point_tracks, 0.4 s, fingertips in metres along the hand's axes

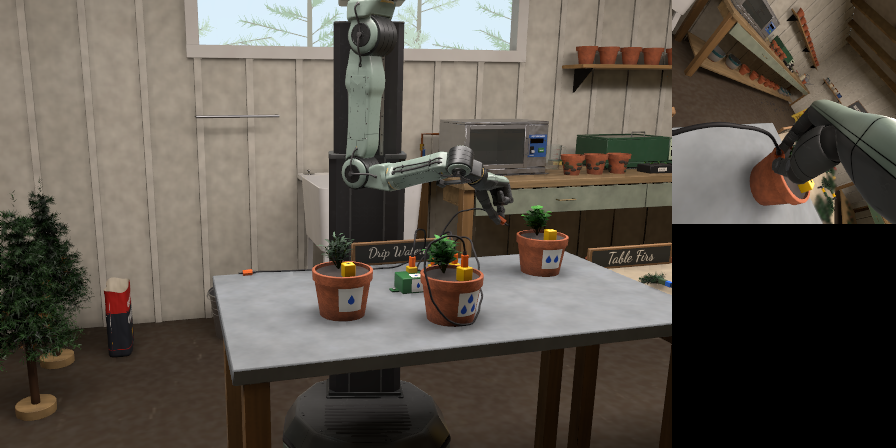R 496 -23 1874, 38 89 25, 61 -44 66, 2, tips 20 41 149, 21 71 150, 8 54 75, -13 51 67. Base. Camera 543, 0 -98 -21
0: (485.5, 179.4, 1.845)
1: (496.6, 216.9, 1.867)
2: (499.8, 213.7, 1.881)
3 thumb: (0.020, 0.041, 0.149)
4 index: (0.021, 0.071, 0.150)
5 middle: (0.008, 0.054, 0.075)
6 ring: (-0.013, 0.051, 0.067)
base: (0.000, 0.000, 0.000)

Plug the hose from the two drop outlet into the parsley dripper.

0: (501.8, 166.5, 1.785)
1: (504.4, 205.4, 1.827)
2: (508.5, 202.7, 1.837)
3 thumb: (0.020, 0.052, 0.145)
4 index: (0.023, 0.060, 0.146)
5 middle: (0.008, 0.054, 0.076)
